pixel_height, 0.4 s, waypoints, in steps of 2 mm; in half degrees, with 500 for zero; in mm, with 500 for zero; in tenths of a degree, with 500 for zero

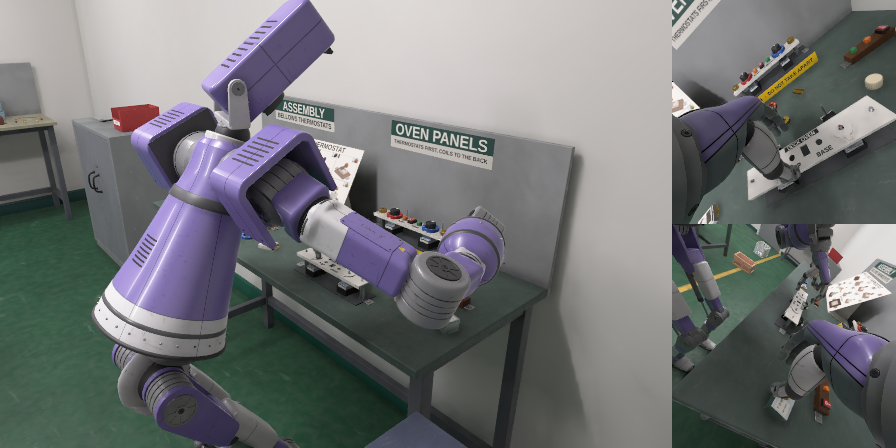R 215 585 1018, 0 100 0, -65 0 76, 37, tips 15 21 124, 24 73 125, 6 73 125, -10 40 66. L -20 599 1291, -1 100 2, -76 0 -64, 60, tips 14 -9 125, 24 -84 125, 6 -84 125, -10 -40 66. Base. Camera 1493, 0 37 93, 100 0 0

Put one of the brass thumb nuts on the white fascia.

R429294454500500500501t500499500m500500500r500500500 L328250447500500500501t500500500i500500500m500500500r500500500 B507529500
